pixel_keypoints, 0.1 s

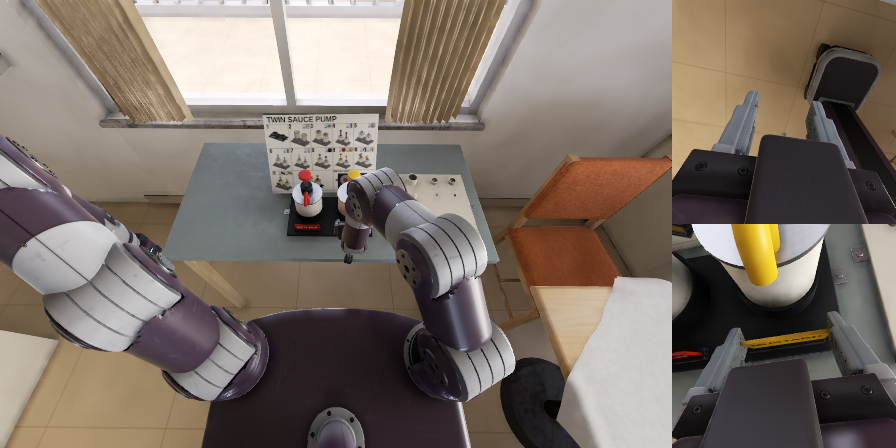R 58 -1 954, 3 -23 97, 100 -2 -4, 89. L -465 120 694, 1 53 85, 100 -2 0, 54. Base. Head 0 58. Camera 868, 0 -53 -85

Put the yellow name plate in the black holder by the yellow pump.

R516513506501500506528500505 L291536500336567500307568500 B500500500
